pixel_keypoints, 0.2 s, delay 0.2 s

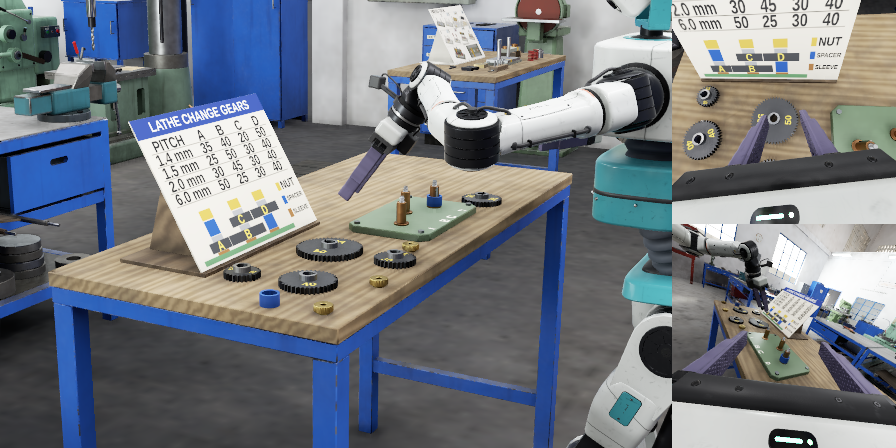R 420 -201 2303, -90 18 -40, -44 -44 78, 128. L 30 -68 2005, -55 74 39, 31 -25 92, 56. Base. Camera 1441, 0 -97 -26

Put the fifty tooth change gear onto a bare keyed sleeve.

R731352500 L536409496504475495495488494
